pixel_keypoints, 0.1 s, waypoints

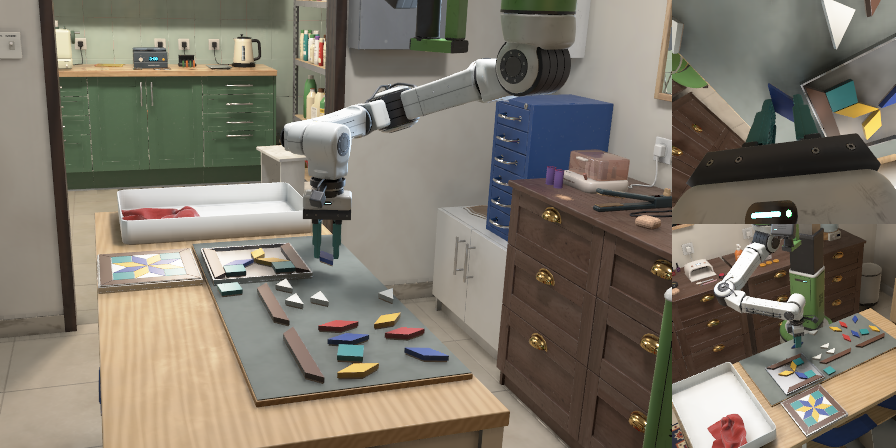R -19 55 1576, -2 96 29, -100 -3 2, 27. Base. Camera 565, 2 -96 -28

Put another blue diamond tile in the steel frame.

R452451506461534508441536503 B500500500
